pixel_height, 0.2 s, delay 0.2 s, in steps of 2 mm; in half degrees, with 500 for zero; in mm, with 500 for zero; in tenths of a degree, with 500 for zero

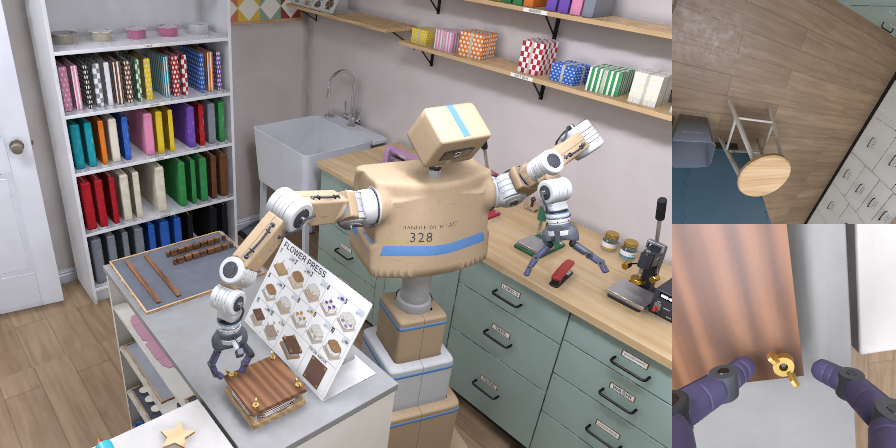R -221 1090 1164, 0 100 0, -90 0 -44, 40, tips 0 -29 146, 0 28 147. L 666 838 1313, 21 91 -37, 82 -36 -43, 126, tips 0 101 127, 0 -100 130. Base. Camera 2031, 3 48 88, 100 -5 0

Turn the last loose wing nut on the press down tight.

R230371469500500500487t500507500i500492500 L564275596500500500500t500500499i500498499 B500500500
